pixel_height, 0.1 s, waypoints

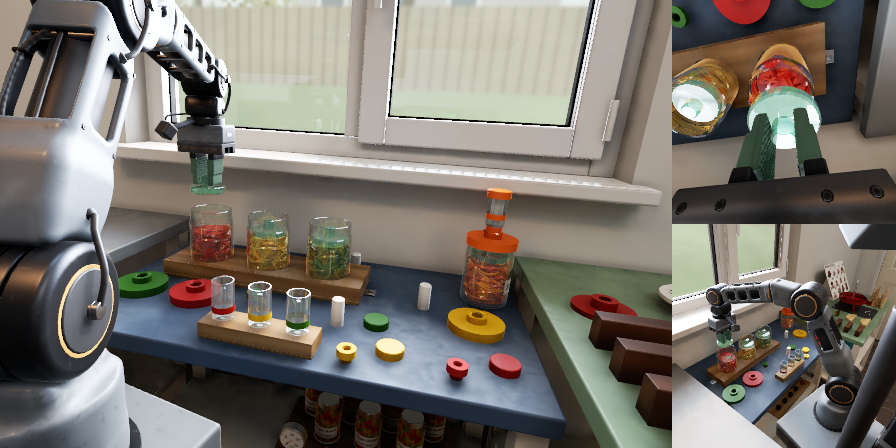R -248 142 805, 0 100 -1, -97 0 23, 21. Base. Camera 338, 1 27 96, 100 -5 0

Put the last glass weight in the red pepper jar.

R208178194501500499492 B499500500
